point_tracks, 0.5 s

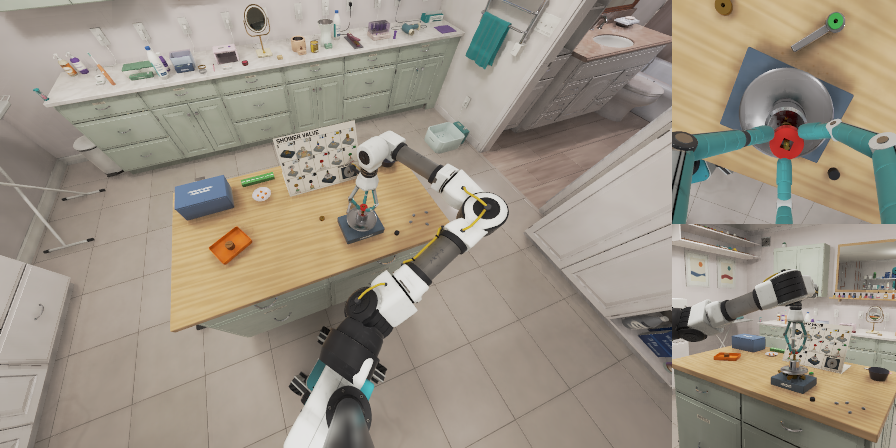R 116 -75 961, 1 53 85, 97 -21 12, 28, tips 0 -17 199, 19 11 199, -19 11 199. Base. Head -59 58. Camera 1837, 0 -52 -85
0: (365.1, 187.0, 0.859)
1: (356.8, 206.7, 0.958)
2: (367.5, 204.4, 0.964)
3: (0.000, -0.017, 0.199)
4: (0.019, 0.011, 0.199)
5: (-0.019, 0.011, 0.199)
base: (0.000, 0.000, 0.000)
head: (-1.025, 1.014)

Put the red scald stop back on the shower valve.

0: (364.8, 189.5, 0.872)
1: (358.2, 208.3, 0.972)
2: (365.5, 206.7, 0.976)
3: (0.000, -0.006, 0.196)
4: (0.000, 0.002, 0.193)
5: (-0.001, 0.001, 0.193)
